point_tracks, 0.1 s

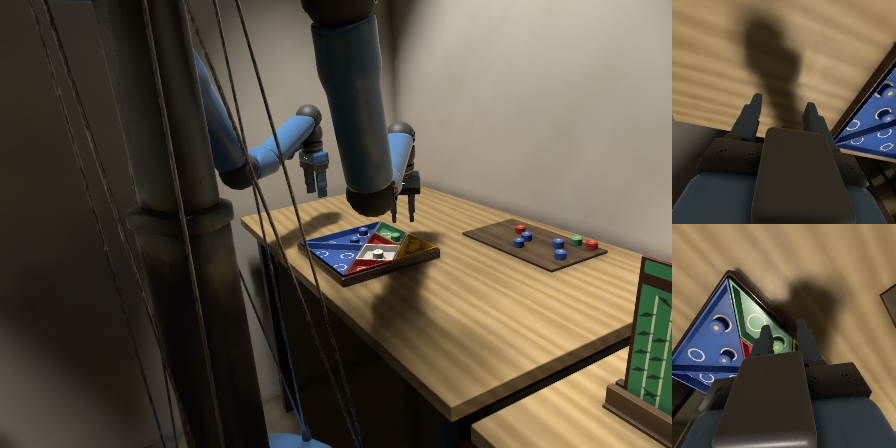R 181 -20 1291, 10 89 44, 99 -4 -14, 35. L -59 -101 1461, 9 94 33, 52 24 -82, 60. Base. Camera 485, -9 -94 -33
0: (400.2, 174.1, 1.238)
1: (391.6, 216.0, 1.295)
2: (412.2, 215.2, 1.287)
10: (311.4, 151.4, 1.422)
11: (322.1, 192.5, 1.428)
12: (309.5, 187.8, 1.494)
base: (0.000, 0.000, 0.000)

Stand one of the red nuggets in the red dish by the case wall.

0: (424.1, 172.2, 1.228)
1: (414.5, 215.4, 1.279)
2: (435.1, 213.7, 1.277)
10: (311.4, 151.4, 1.422)
11: (322.1, 192.5, 1.429)
12: (309.5, 187.8, 1.494)
